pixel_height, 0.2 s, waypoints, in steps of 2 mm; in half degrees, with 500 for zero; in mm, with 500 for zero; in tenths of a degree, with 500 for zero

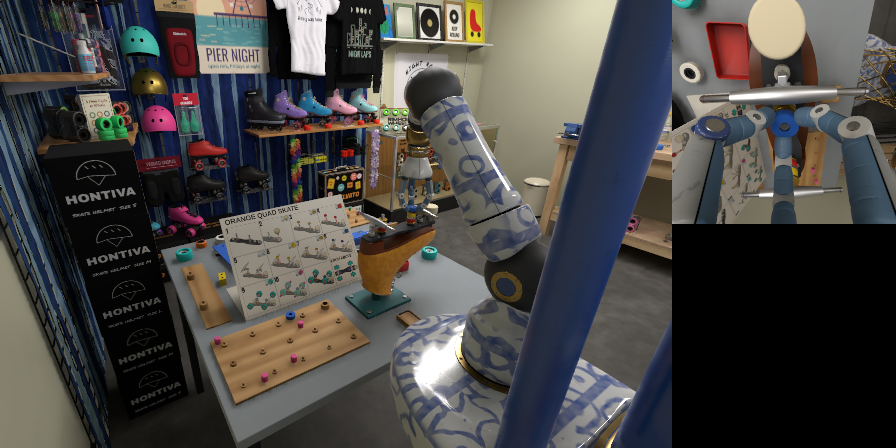R 227 370 979, -1 100 0, -3 0 -100, 21, tips 0 -18 147, 16 10 146, -17 9 146. Base. Camera 1424, 0 40 92, 100 0 0

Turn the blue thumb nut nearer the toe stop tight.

R411205527500498500485t500504498i495497498m505497498 B500500500
